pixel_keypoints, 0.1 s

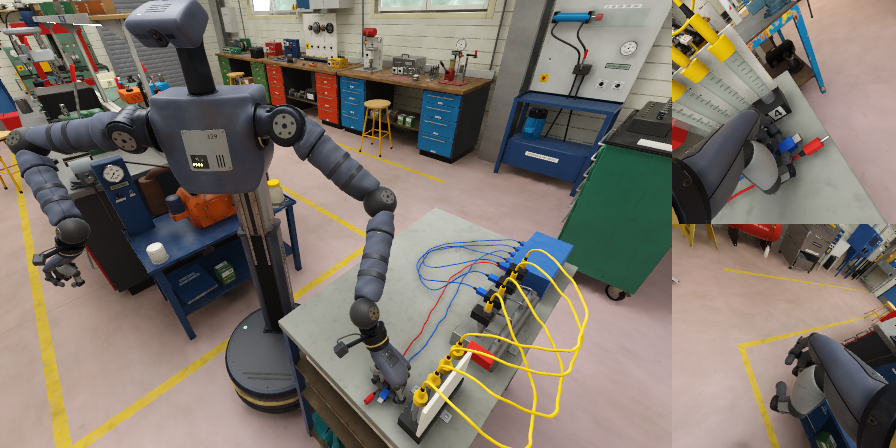R -828 197 958, 7 87 49, -99 1 13, 17, tips 17 25 106, 17 69 108, 6 43 74, -10 40 66, -21 40 59. L 128 429 778, -2 85 52, -70 -38 60, 4, tips 19 -33 107, 18 -61 110, 6 -44 65, -9 -40 58, -21 -40 53. Base. Camera 807, -4 -81 -59

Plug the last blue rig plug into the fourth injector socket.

R215546499241593499231592499t500500500i500500500m500500500r500500500l500500500 L554706502546747498552754504t503472478i510539465m500500498r500500499l500500499 B500500500
